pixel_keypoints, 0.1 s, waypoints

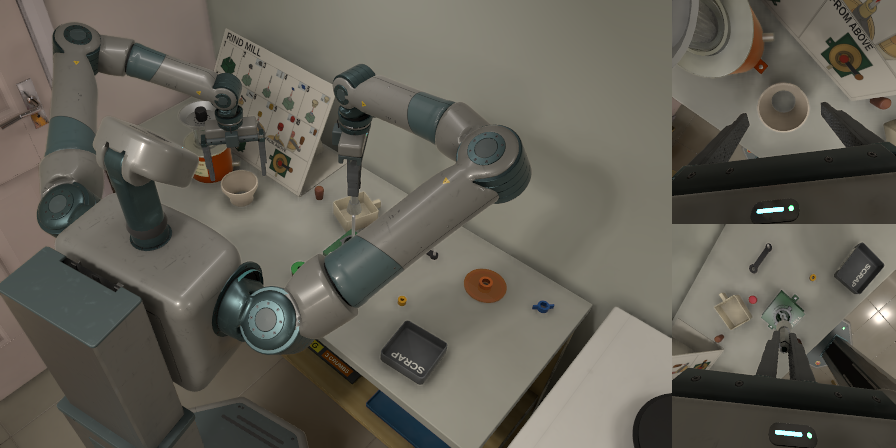R 40 -81 1369, 1 70 72, -18 71 -68, 15. L -265 -139 1680, 0 69 72, 99 -11 10, 126. Base. Camera 1217, 0 -69 -72

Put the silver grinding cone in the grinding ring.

R518382503518439501516452505 L397370500 B500499500
